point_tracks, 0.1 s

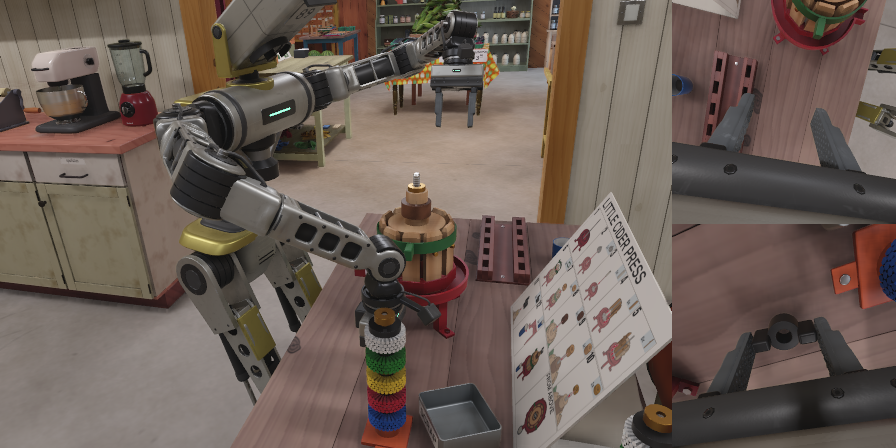R 84 244 910, 6 91 41, -37 40 -84, 59. L 263 -227 1166, -5 100 5, -96 -7 29, 58. Base. Camera 1394, -6 -91 -41
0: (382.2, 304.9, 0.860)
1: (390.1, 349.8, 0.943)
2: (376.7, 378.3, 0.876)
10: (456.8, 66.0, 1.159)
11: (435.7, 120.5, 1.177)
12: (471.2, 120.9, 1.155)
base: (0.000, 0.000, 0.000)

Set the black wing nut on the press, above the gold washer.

0: (381.4, 284.3, 0.857)
1: (388.3, 332.7, 0.935)
2: (377.1, 356.6, 0.876)
10: (456.6, 66.0, 1.160)
11: (435.5, 120.5, 1.177)
12: (471.1, 120.8, 1.155)
